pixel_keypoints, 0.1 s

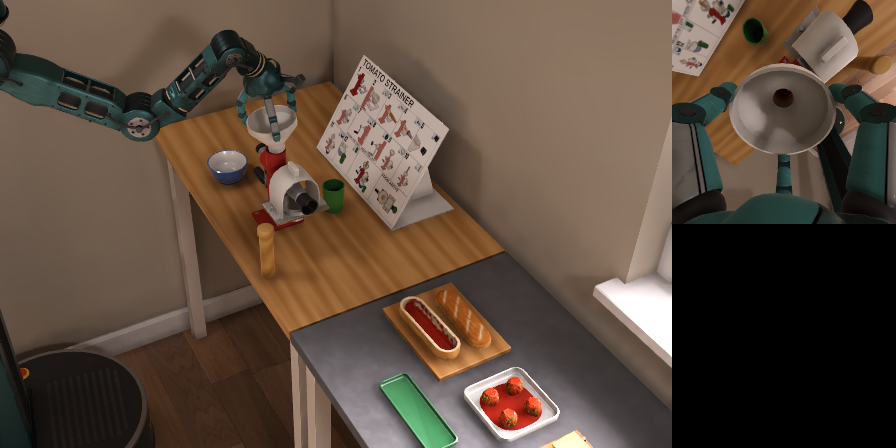R -154 -245 2149, 12 75 65, -72 52 -46, 113, tips 0 -66 153, 55 32 153, -56 32 153. Base. Camera 2335, 0 -78 -63

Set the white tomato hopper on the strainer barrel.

R425282501452330499415364502t499512501i489488500m515483500 B500500500
